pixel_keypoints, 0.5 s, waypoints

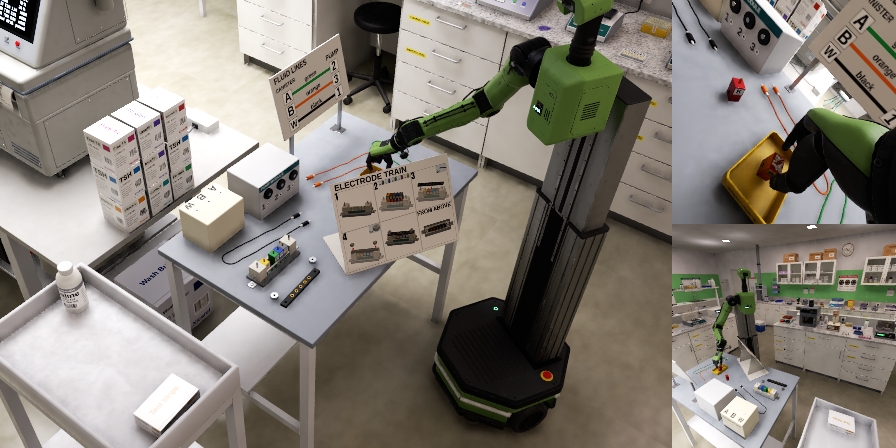R 153 -197 2633, -2 67 75, -94 -27 22, 26, tips 14 18 125, 15 75 126, 6 43 70, -10 41 62. Base. Camera 2586, 3 -73 -68

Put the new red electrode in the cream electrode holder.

R538373479539412483523407478t500494499i500506499m500500504r500499504 B500500500
